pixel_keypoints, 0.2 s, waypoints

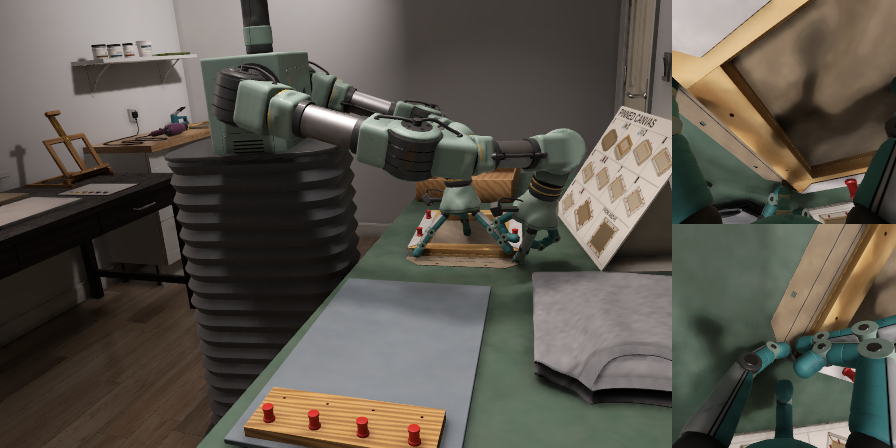R 374 66 1124, -14 83 55, 31 -49 82, 9, tips 0 0 146, 17 10 108, -16 10 108. L 286 60 1222, 13 97 19, 30 -22 93, 142, tips 0 109 127, 96 -55 128, -95 -55 129. Base. Camera 441, -8 -95 -29

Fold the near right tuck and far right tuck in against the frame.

R699472510679551507679538511t500499501i500500500m500500500 L622466508630534503623557502t500499501i499501501m499500499 B500500500
